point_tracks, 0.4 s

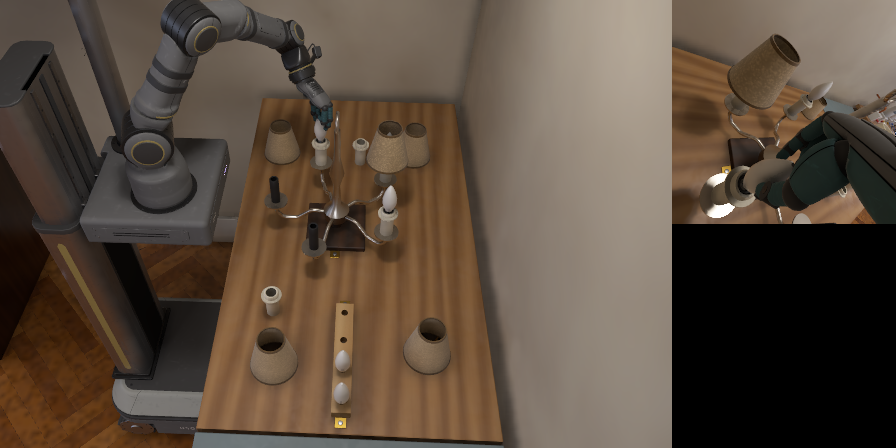R -36 -249 1447, 0 65 76, 62 60 -51, 19, tips 14 16 105, 13 58 105, 6 38 58. Base. Camera 1165, 1 -65 -76
0: (319.3, 80.8, 1.356)
1: (315.5, 117.6, 1.457)
2: (325.1, 125.7, 1.437)
3: (0.014, 0.016, 0.105)
4: (0.013, 0.058, 0.105)
5: (0.006, 0.038, 0.058)
base: (0.000, 0.000, 0.000)

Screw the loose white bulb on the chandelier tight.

0: (319.2, 81.0, 1.357)
1: (316.5, 118.7, 1.455)
2: (323.9, 124.9, 1.440)
3: (-0.002, 0.023, 0.105)
4: (0.027, 0.051, 0.105)
